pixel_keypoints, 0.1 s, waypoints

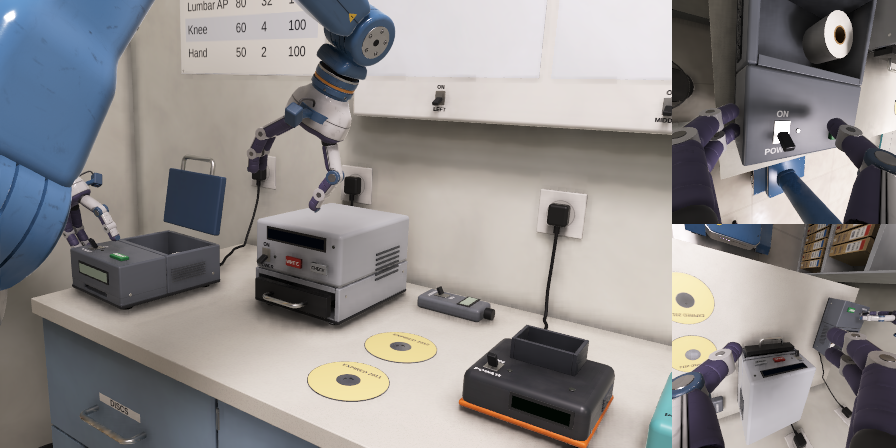R -71 -62 858, -43 79 44, -80 -56 22, 89, tips 0 -54 145, 12 52 147, -12 52 147. L -470 36 1172, 48 87 12, 72 -31 -62, 92, tips 0 55 146, 12 -54 146, -12 -54 147. Camera 409, 3 -98 -22

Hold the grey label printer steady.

R477354526467485534410416524t500500500i500500500m500500500 L235448486280517482255539491t500500500i500500501m500501500
